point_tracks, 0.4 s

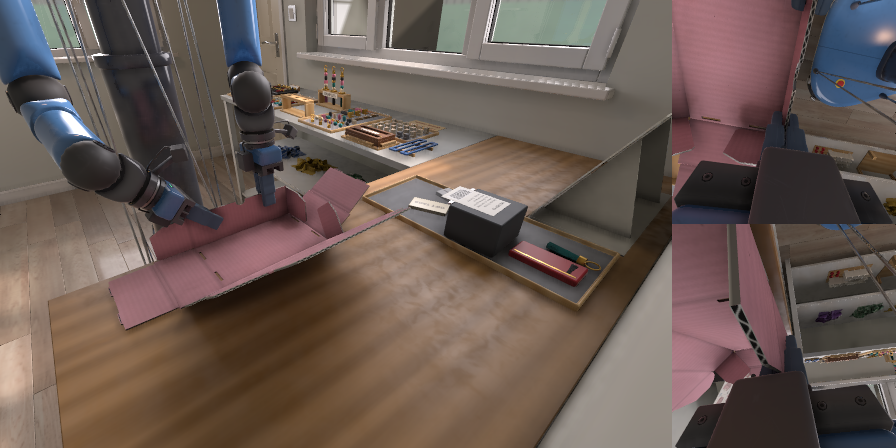R -251 -8 674, 56 36 74, -64 -38 67, 7. L -154 -57 738, 2 87 50, -64 -37 68, 6. Base. Camera 1158, 0 -85 -53
0: (155.4, 193.7, 0.585)
1: (214.8, 221.5, 0.665)
2: (209.7, 216.6, 0.683)
10: (258.5, 144.8, 0.678)
11: (263.1, 195.8, 0.747)
12: (269.0, 199.5, 0.729)
base: (0.000, 0.000, 0.000)

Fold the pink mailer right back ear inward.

0: (155.4, 194.3, 0.584)
1: (217.8, 224.4, 0.655)
2: (207.3, 214.4, 0.691)
10: (258.6, 145.0, 0.678)
11: (263.8, 196.3, 0.745)
12: (268.2, 199.2, 0.731)
